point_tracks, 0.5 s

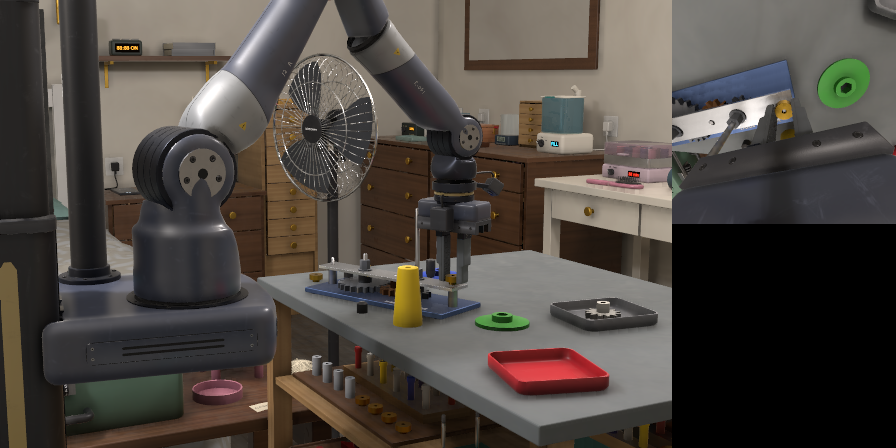R 190 81 1568, 1 99 16, 77 10 -64, 23. Base. Camera 389, -1 -99 -16
0: (453.0, 199.8, 1.548)
1: (441.3, 271.7, 1.581)
2: (463.7, 275.2, 1.554)
base: (0.000, 0.000, 0.000)

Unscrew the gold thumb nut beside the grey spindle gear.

0: (451.5, 199.7, 1.548)
1: (445.9, 274.0, 1.563)
2: (456.6, 272.8, 1.571)
